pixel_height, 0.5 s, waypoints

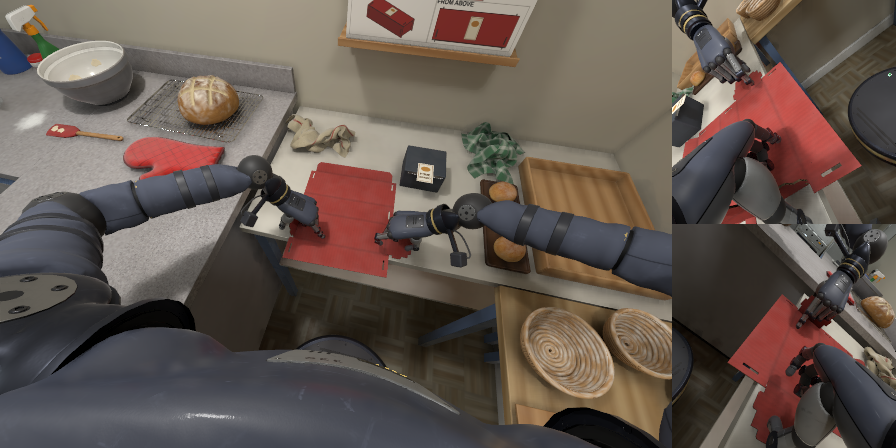R 154 613 293, -8 100 3, -98 -8 19, 37, tips 15 12 114, 15 84 118, 6 43 75, -10 40 66, -22 39 60. L -92 619 343, -9 100 2, -98 -9 20, 71, tips 15 12 123, 15 -104 124, 6 -44 74, -10 -40 66, -21 -39 59. Base. Camera 636, 0 86 51, 100 0 0

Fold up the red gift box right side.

R400247019504500520501t500499500i500499497m500500499r500500500l500500500 L302231012500500501501t500501501i501495498m500500499r500500500l500500500 B500500500
